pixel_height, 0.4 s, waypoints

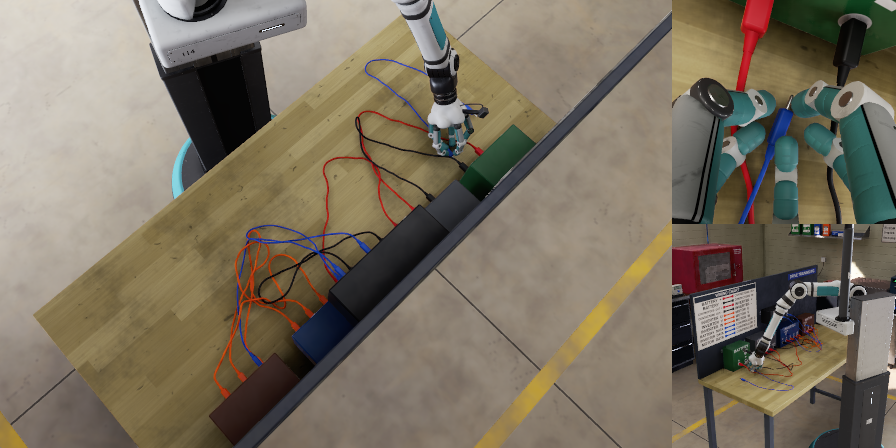R 372 1324 657, 26 82 -51, -96 18 -21, 26, tips 0 -24 146, 22 -7 146, 14 19 147, -7 13 142, -21 -8 146. Base. Camera 1351, 4 95 31, 100 -4 0

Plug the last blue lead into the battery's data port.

R449147023500500500485t500509500i491503501m494492500r499499504l507504500 B500500500
